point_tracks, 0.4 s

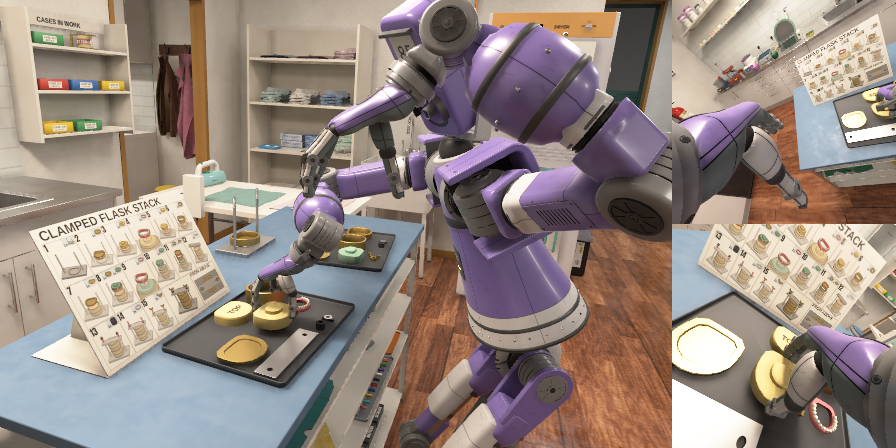R -137 191 1063, -4 96 28, -92 -15 37, 71, tips 15 4 125, 24 90 126, 7 90 125, -10 40 61. L 25 -48 635, -4 96 28, 100 4 0, 96, tips 15 12 123, 21 -106 124, 4 -106 125, -13 -107 122. Base. Camera 536, 4 -96 -28
0: (274.3, 257.9, 1.030)
1: (291.8, 312.4, 1.047)
2: (256.7, 303.8, 1.080)
3: (0.015, 0.004, 0.125)
4: (0.024, 0.090, 0.126)
5: (0.007, 0.090, 0.125)
6: (-0.010, 0.040, 0.061)
10: (358.3, 94.5, 0.602)
11: (396.5, 189.0, 0.635)
12: (310.1, 185.2, 0.635)
13: (0.015, 0.012, 0.123)
14: (0.021, -0.106, 0.124)
15: (0.004, -0.106, 0.125)
16: (-0.013, -0.107, 0.122)
base: (0.000, 0.000, 0.000)

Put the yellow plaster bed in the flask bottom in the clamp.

0: (274.6, 233.9, 1.080)
1: (288.6, 285.6, 1.100)
2: (260.3, 279.4, 1.128)
3: (0.017, 0.039, 0.120)
4: (0.023, 0.073, 0.125)
5: (0.006, 0.073, 0.123)
6: (-0.010, 0.041, 0.057)
10: (358.7, 94.5, 0.602)
11: (396.8, 189.0, 0.635)
12: (310.4, 185.1, 0.635)
